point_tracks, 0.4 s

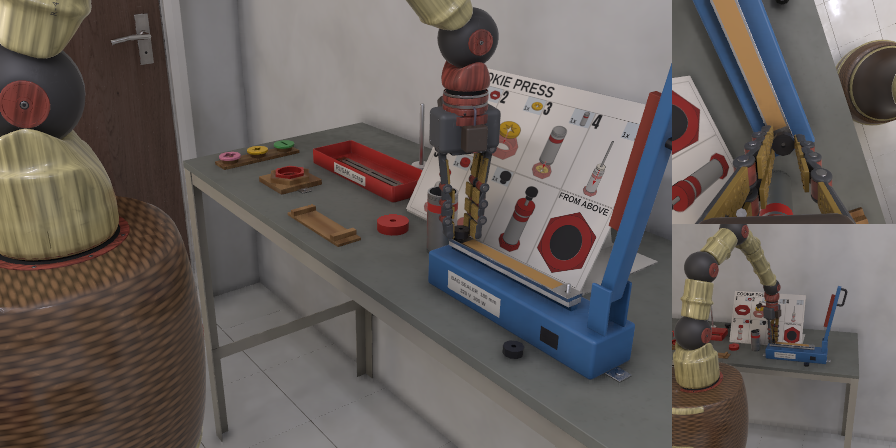R 190 -2 1127, 3 91 40, -97 12 -20, 25. Base. Camera 1385, -3 -91 -40
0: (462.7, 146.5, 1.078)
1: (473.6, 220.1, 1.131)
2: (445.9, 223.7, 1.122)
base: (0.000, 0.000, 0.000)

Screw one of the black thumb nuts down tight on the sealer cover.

0: (462.8, 146.1, 1.079)
1: (477.9, 219.4, 1.133)
2: (441.8, 223.6, 1.122)
